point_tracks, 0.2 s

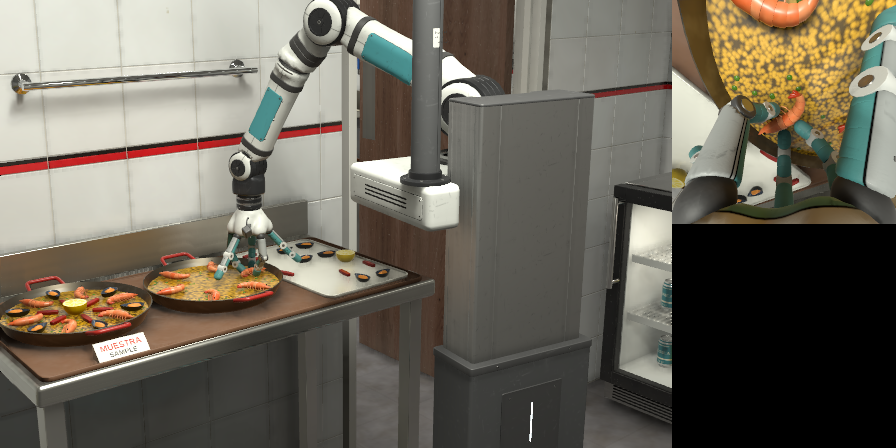R -203 106 2178, 1 97 26, -61 -20 77, 27, tips 0 -22 146, 112 -36 130, 12 18 147, -12 18 147, -111 -36 131. Base. Camera 705, 0 -97 -26
0: (248.7, 218.8, 2.147)
1: (255.6, 269.8, 2.160)
2: (244.9, 265.0, 2.196)
3: (0.000, -0.022, 0.146)
4: (0.112, -0.036, 0.130)
5: (0.012, 0.018, 0.147)
6: (-0.012, 0.018, 0.147)
7: (-0.111, -0.036, 0.131)
base: (0.000, 0.000, 0.000)

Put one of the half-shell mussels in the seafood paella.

0: (248.9, 214.6, 2.147)
1: (255.9, 265.5, 2.159)
2: (245.1, 260.8, 2.196)
4: (0.112, -0.037, 0.130)
5: (0.013, 0.018, 0.147)
6: (-0.013, 0.018, 0.147)
7: (-0.113, -0.037, 0.129)
